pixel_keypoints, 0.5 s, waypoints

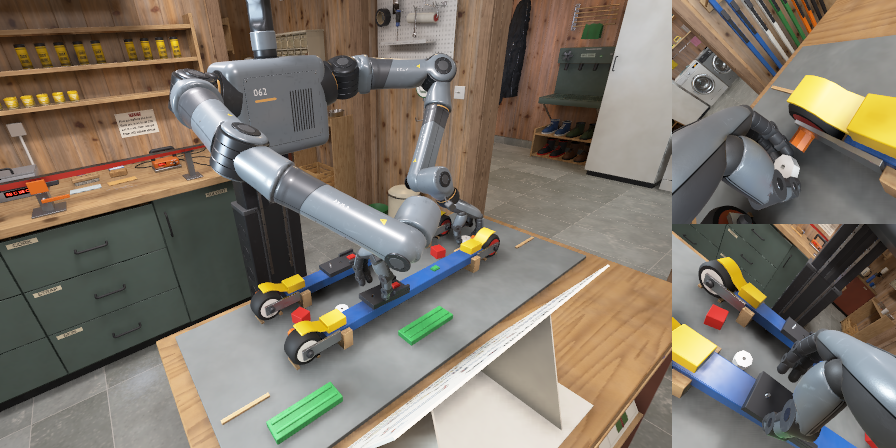R 85 135 785, 8 88 46, -55 -35 76, 51, tips 16 12 124, 27 80 125, 6 80 125, -14 43 56. L 391 44 1073, 6 89 44, -98 14 -15, 24, tips 17 -26 124, 25 -67 124, 6 -67 124, -13 -40 67. Base. Camera 576, -6 -89 -45

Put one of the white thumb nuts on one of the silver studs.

R473506486481596470478561502t501492500i500508500m500508500r500498509 L631447473623506476631504474t504464485i498519494m500519493r500500495 B500500499
